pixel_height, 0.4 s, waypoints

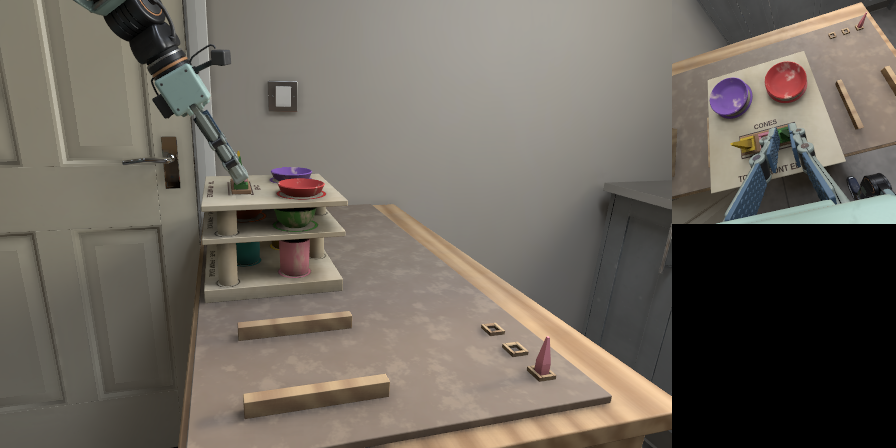R -172 143 768, 48 87 12, 24 1 -97, 19. Base. Camera 366, 1 30 95, 100 -2 0

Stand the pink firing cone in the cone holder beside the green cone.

R221146262
